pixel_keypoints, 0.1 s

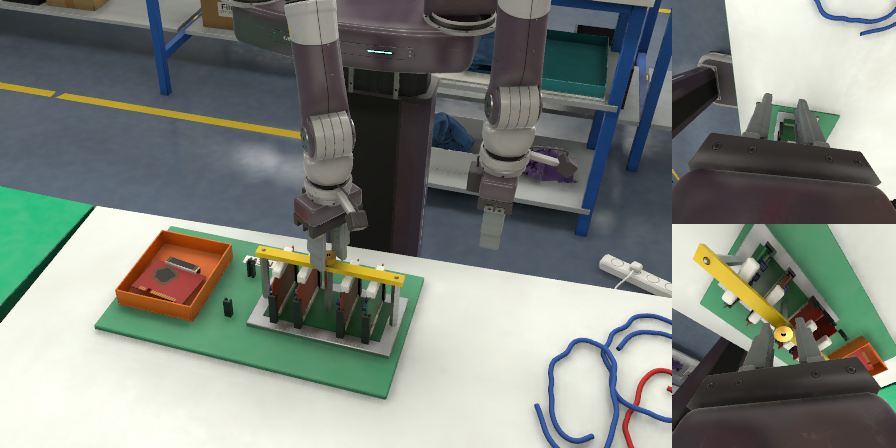R -12 50 1192, 0 78 63, -78 39 -49, 32. L 239 12 1160, 0 78 62, -30 60 -75, 34. Base. Camera 1678, 0 -78 -62

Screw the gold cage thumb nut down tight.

R491454500504535500478556500 L664414500 B500500500
